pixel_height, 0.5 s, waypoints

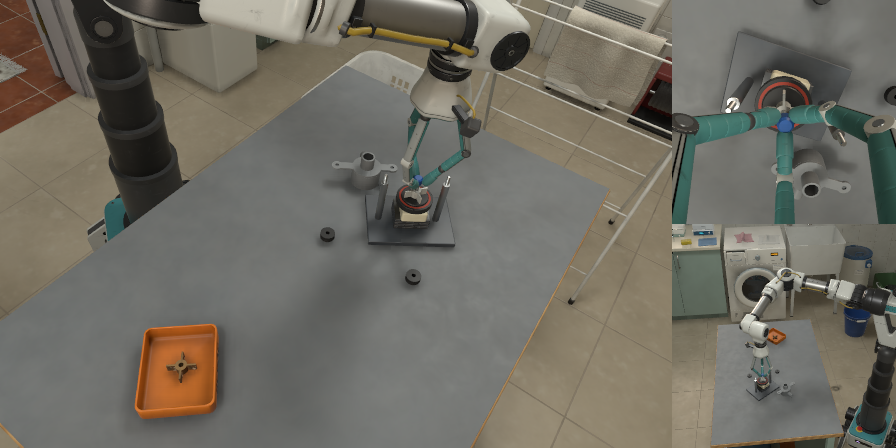R 175 594 607, 0 100 0, -98 0 20, 10, tips 0 -10 199, 10 6 200, -11 7 199. Base. Camera 706, 5 76 65, 100 -7 0

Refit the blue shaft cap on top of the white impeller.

R418181103500531500490t500505499i490497497m509495497 B500500500
